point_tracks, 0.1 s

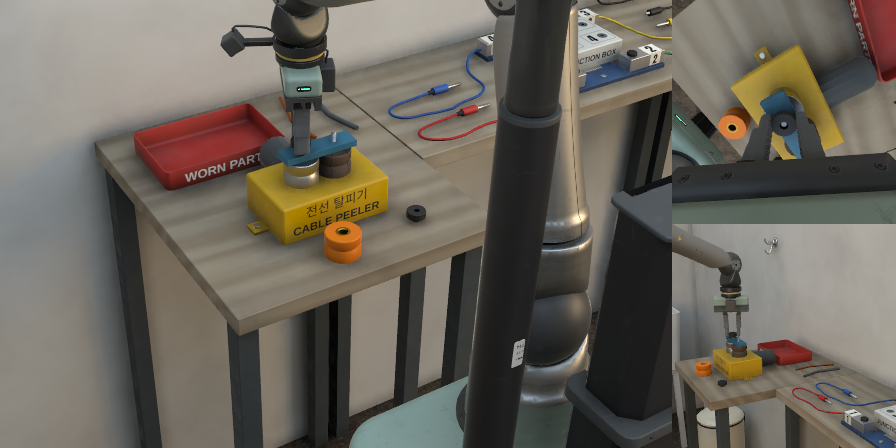R -48 -116 1518, -1 82 58, -11 -58 81, 26. Camera 911, 1 -82 -58
0: (299.0, 57.9, 1.449)
1: (301.2, 146.5, 1.499)
2: (298.2, 129.0, 1.537)

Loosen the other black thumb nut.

0: (299.1, 57.8, 1.449)
1: (303.2, 141.0, 1.511)
2: (296.2, 134.2, 1.526)
